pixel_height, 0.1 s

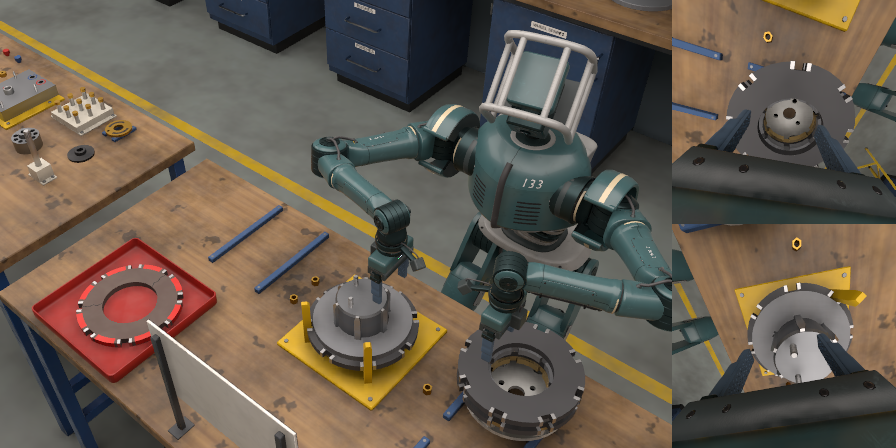R 83 1283 1187, 0 100 1, -62 1 -79, 89. L 302 1284 1022, 0 100 -1, 61 0 79, 89. Base. Camera 1490, -2 68 74, 100 3 0

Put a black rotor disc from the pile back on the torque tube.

R408292207499498499500 L523348206501498499500
